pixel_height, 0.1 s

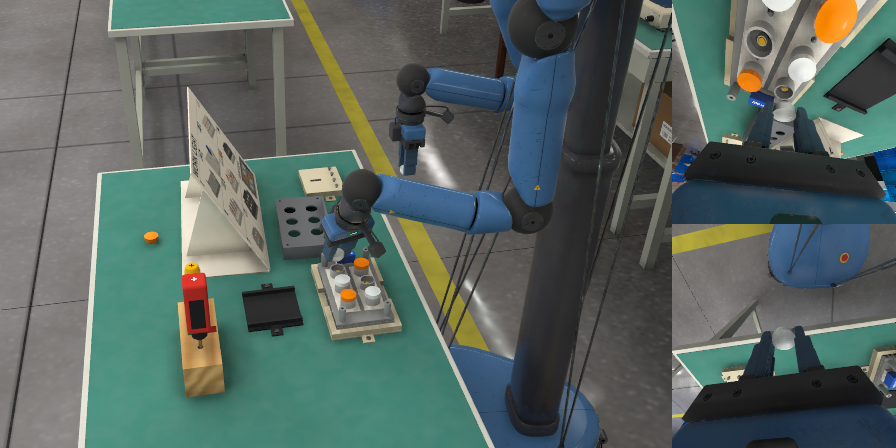R 181 972 1706, 0 100 0, 22 0 -98, 31. L 12 993 1381, -20 91 37, -89 0 -46, 31. Base. Camera 1089, 1 56 83, 100 -1 0

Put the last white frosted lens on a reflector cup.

R406165117500500500497 L337253088500500500496 B500500500
